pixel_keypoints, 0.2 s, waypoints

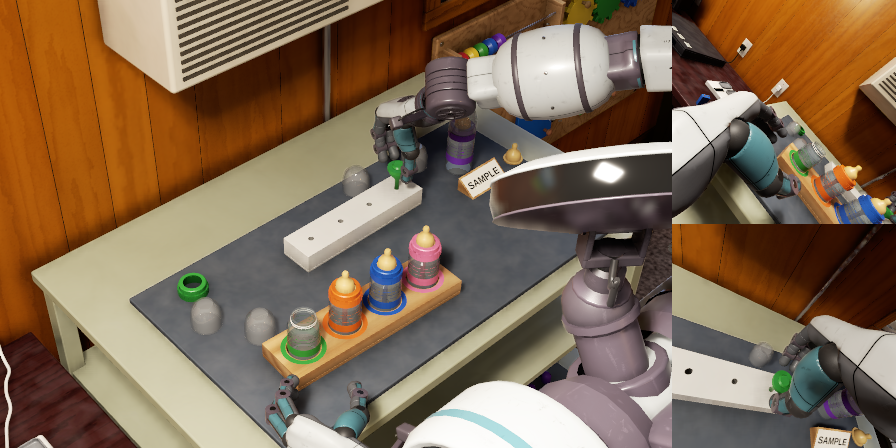R 109 -112 1903, -1 76 65, -46 -58 67, 49, tips 21 22 153, 29 92 155, 6 92 155. L -19 241 1516, 3 -47 88, 100 3 -2, 69, tips 21 -13 154, 30 -102 154, 6 -103 155. Base. Camera 1269, 1 -76 -66

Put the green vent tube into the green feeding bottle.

R562327501567423502551396499t500504500i500494500m500494500 L482827500519748500454745500t500500500i500499500m500500500 B500500500
